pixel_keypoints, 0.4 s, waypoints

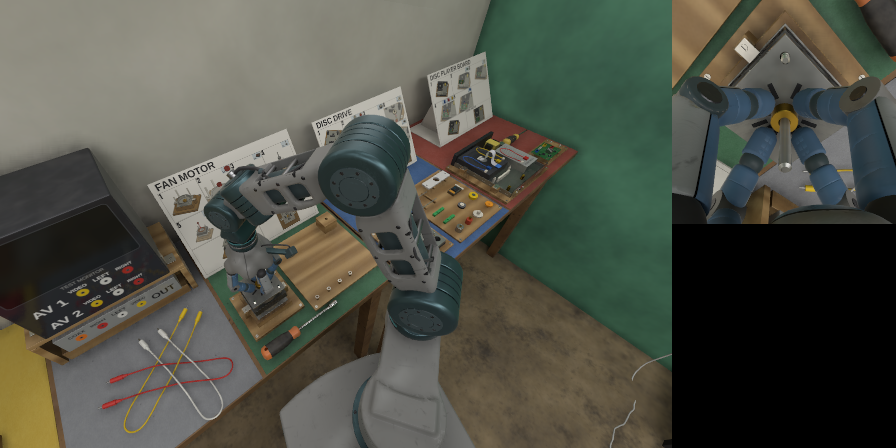R -191 142 734, 0 66 75, -77 48 -42, 27, tips 0 -23 157, 23 0 157, 0 22 157, -22 0 157. Base. Camera 1562, 0 -66 -75

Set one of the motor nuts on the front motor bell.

R409523453427564456414577462t500505498i492500496m500491496r509500496
